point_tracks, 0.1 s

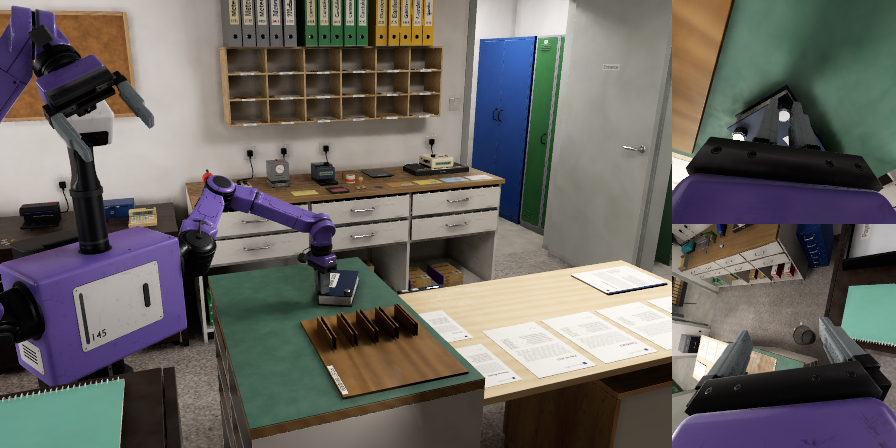R -324 -134 798, 66 74 -13, -70 55 -46, 94. L -44 211 1773, 1 95 30, -63 -22 75, 19. Base. Camera 782, -1 -96 -30
0: (66.7, 75.5, 0.814)
1: (148.5, 114.8, 0.824)
2: (80.2, 151.3, 0.772)
10: (320.8, 252.9, 1.737)
11: (317.9, 285.4, 1.787)
12: (325.1, 289.1, 1.758)
base: (0.000, 0.000, 0.000)

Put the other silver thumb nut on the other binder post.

0: (67.2, 75.5, 0.814)
1: (149.0, 114.7, 0.825)
2: (80.7, 151.3, 0.773)
10: (321.1, 252.6, 1.737)
11: (315.1, 285.6, 1.784)
12: (328.5, 288.2, 1.762)
